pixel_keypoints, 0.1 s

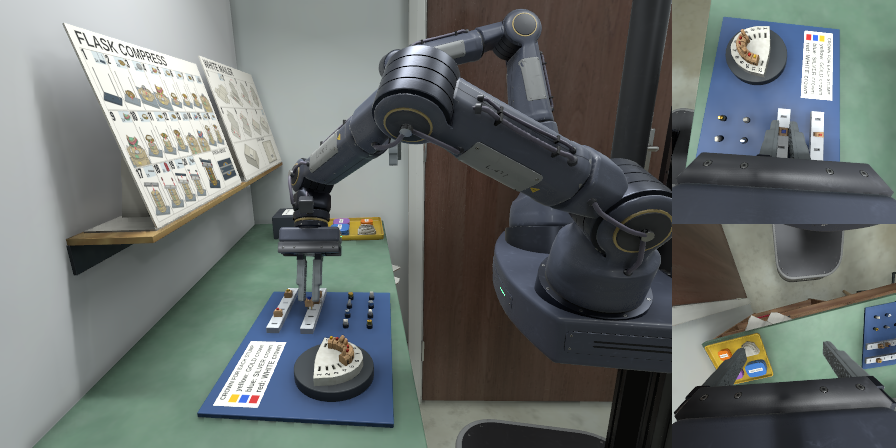R 155 -172 991, 5 96 27, -23 27 -93, 110. L -49 127 683, -2 97 -24, -99 1 13, 14. Camera 368, -5 -96 -27

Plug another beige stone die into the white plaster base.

R558329500 L471493484466591481477591485
